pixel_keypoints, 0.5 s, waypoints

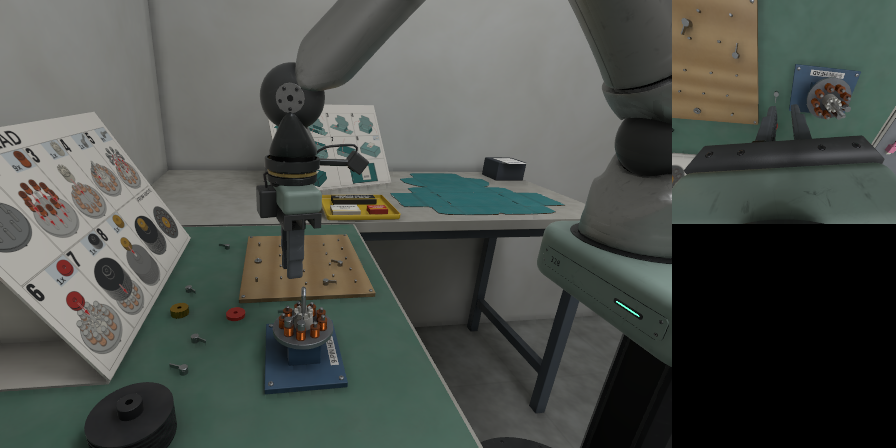R -62 57 524, -4 94 34, 34 34 -88, 20. Base. Camera 1133, 4 -94 -35

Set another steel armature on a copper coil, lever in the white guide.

R454487563454590558454610558
